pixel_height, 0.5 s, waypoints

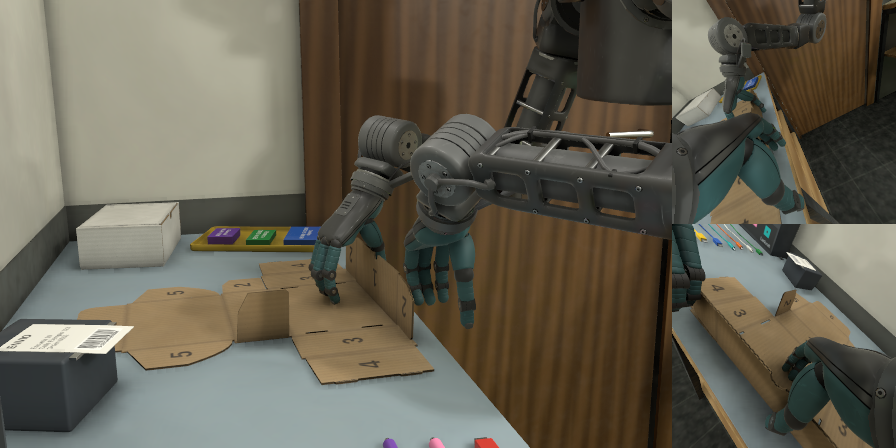R 24 326 1057, 14 99 5, -85 14 -51, 64, tips 15 7 124, 21 90 124, 4 82 125, -12 80 122. L 134 292 859, 13 99 3, 23 0 -97, 76, tips 15 -3 125, 21 -93 126, 4 -95 125, -12 -93 122. Base. Camera 349, 0 21 98, 100 2 0

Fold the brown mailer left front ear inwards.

R360292010503500496497t500502500i500496501m500499501r500500500 L387297054498499508487t500496500i500508500m500510500r499508500 B500500500
